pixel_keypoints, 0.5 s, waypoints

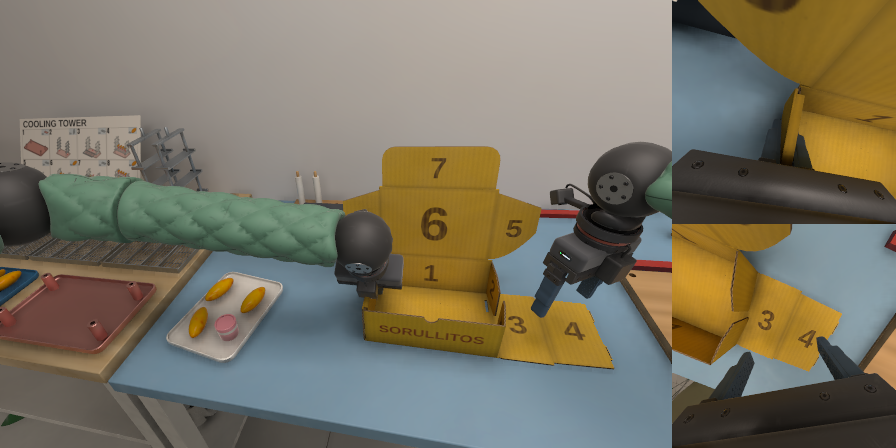R 351 114 543, -1 80 60, 92 -23 31, 88. L 75 123 686, 18 47 86, 97 5 -23, 9. Camera 1310, -9 -83 -55

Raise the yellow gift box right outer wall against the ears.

R777538521706625546774623488 L532569515544599516532598514
